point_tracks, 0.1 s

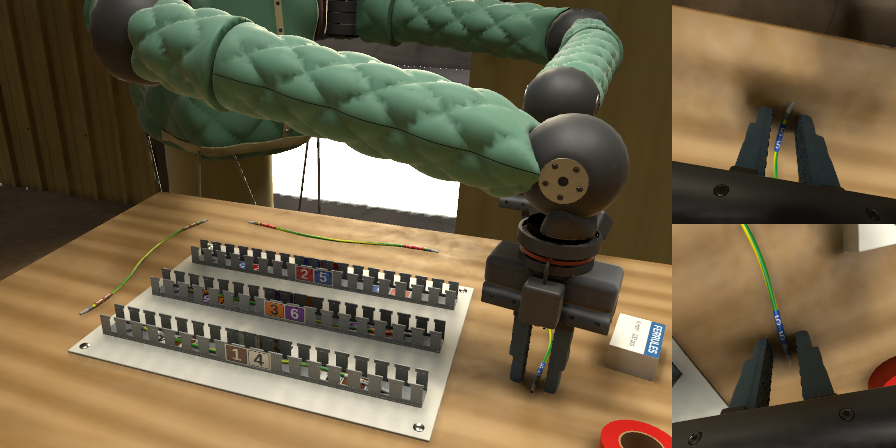R 194 144 591, -1 92 40, 86 21 -46, 22. L 269 46 817, -1 92 40, 92 16 -35, 22. Camera 1177, 1 -92 -40
0: (553.8, 260.6, 0.543)
1: (513.6, 364.6, 0.600)
2: (557.0, 378.3, 0.581)
10: (549.2, 172.5, 0.770)
11: (552.4, 260.5, 0.810)
12: (520.0, 254.9, 0.825)

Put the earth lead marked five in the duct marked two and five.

0: (553.8, 262.3, 0.544)
1: (524.4, 369.4, 0.596)
2: (545.3, 376.1, 0.587)
10: (548.8, 173.4, 0.771)
11: (543.4, 259.7, 0.815)
12: (527.9, 257.1, 0.822)
